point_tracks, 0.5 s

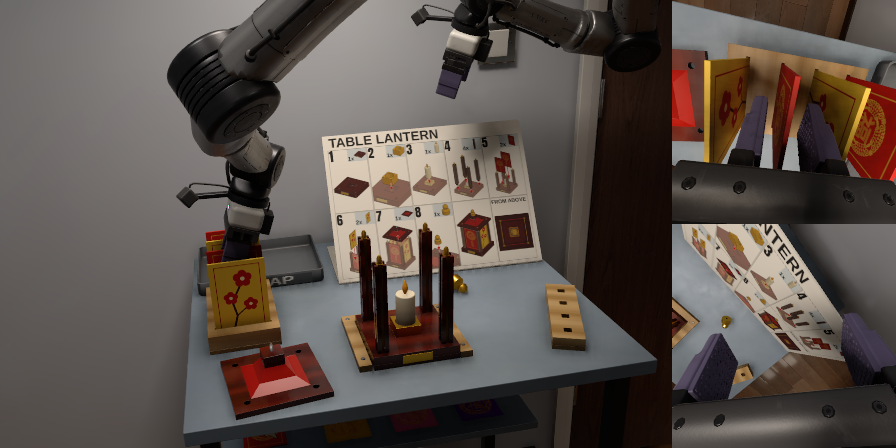R 225 -276 1286, -19 80 57, 34 -49 80, 94. L -176 57 1133, -28 92 28, -19 -34 92, 30. Base. Camera 593, -6 -93 -36
0: (471.0, 19.5, 1.217)
1: (445.6, 89.8, 1.240)
2: (457.7, 71.0, 1.331)
10: (249.0, 190.7, 1.099)
11: (230.9, 251.0, 1.156)
12: (232.3, 262.2, 1.110)
base: (0.000, 0.000, 0.000)

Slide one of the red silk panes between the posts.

0: (471.0, 19.6, 1.217)
1: (445.6, 89.8, 1.240)
2: (457.7, 71.1, 1.331)
10: (249.0, 190.6, 1.099)
11: (231.3, 254.0, 1.143)
12: (231.9, 258.9, 1.123)
